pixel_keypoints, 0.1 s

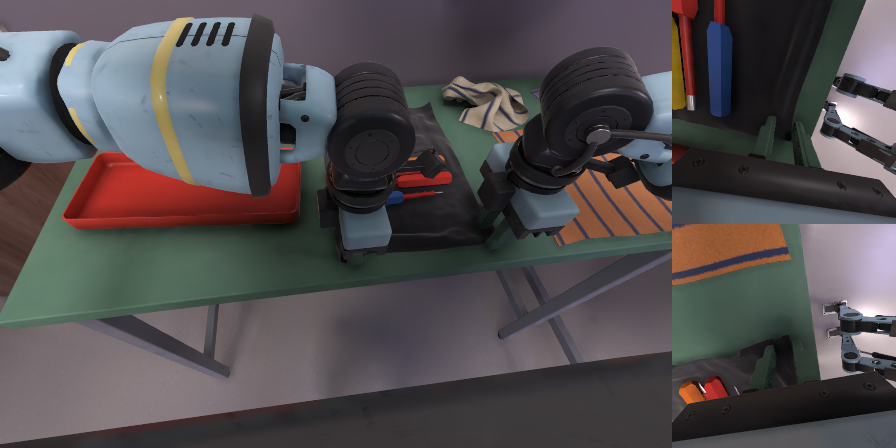R 223 12 435, 1 56 83, 13 82 -56, 24. L 24 32 421, -1 56 83, 13 82 -55, 24. Base. Head -7 56. Camera 381, 0 -56 -83

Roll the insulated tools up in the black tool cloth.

R695425506644493504657531504 L522451504518556500513512506
